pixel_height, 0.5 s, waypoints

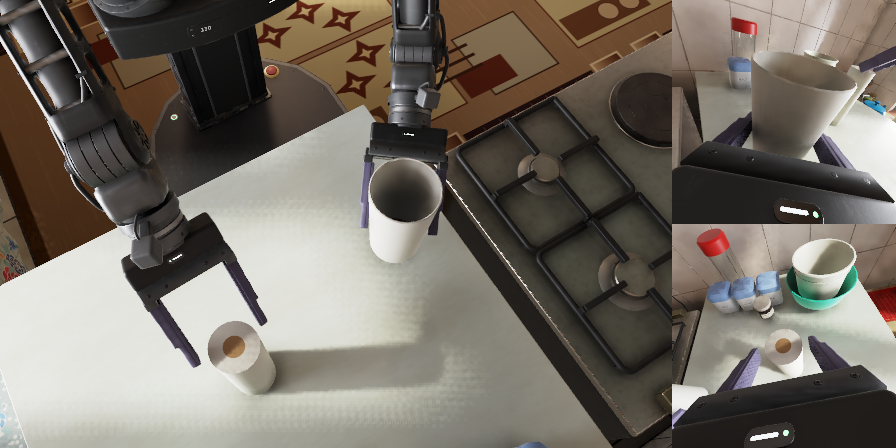R -138 722 164, 38 73 -57, -84 0 -55, 82. L 91 807 349, -11 37 -92, -99 0 12, 90. Camera 936, 0 92 40, 100 0 0

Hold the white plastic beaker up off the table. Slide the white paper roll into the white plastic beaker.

R234348195500500500500 L398223129500500500496
